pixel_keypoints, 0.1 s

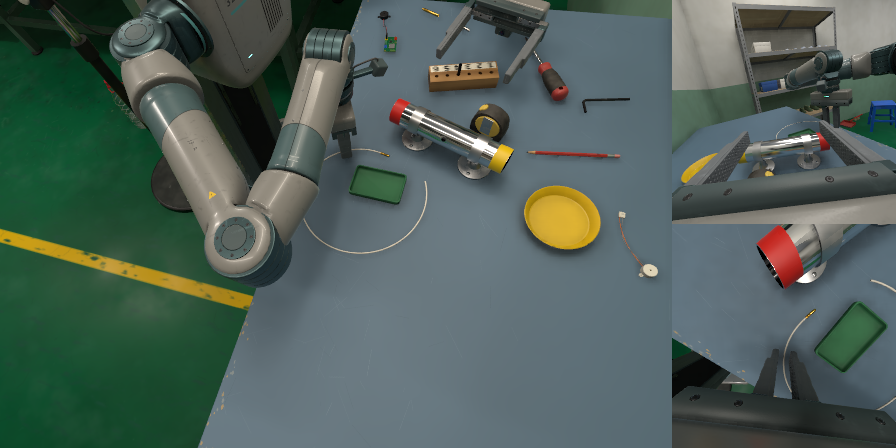R 20 -169 879, 12 41 90, 17 89 -43, 20. L 263 -308 758, -57 79 -21, -80 -48 36, 128. Base. Camera 738, -12 -42 -90

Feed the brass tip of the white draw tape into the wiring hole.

R502332505 L667193500602238500673278500 B500500500
